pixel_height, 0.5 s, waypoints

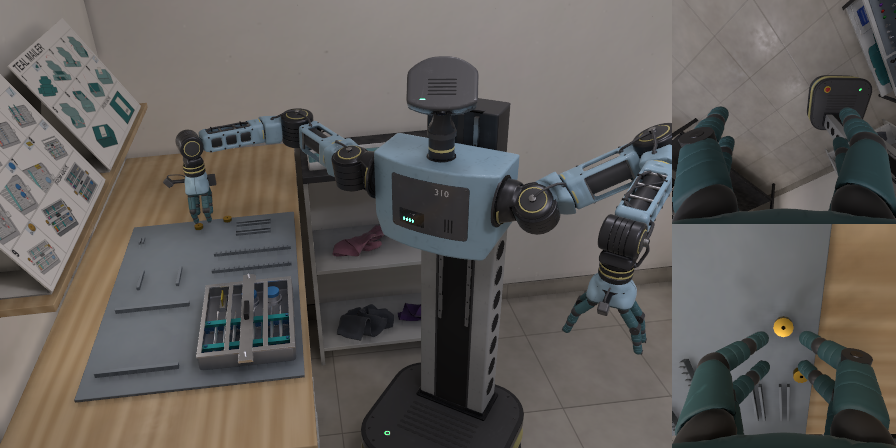R -445 924 1637, 0 100 0, -9 0 100, 31, tips 19 -23 131, 19 24 131, -19 24 131, -19 -24 130. L 469 869 985, 0 100 0, -85 0 53, 112, tips 19 66 131, 19 -66 131, -19 -66 131, -19 66 131. Base. Camera 980, -3 51 86, 100 6 0

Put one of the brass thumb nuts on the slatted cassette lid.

R204221030500500500501t500500500i500500500m500500500r500501500 L603331111500500500500
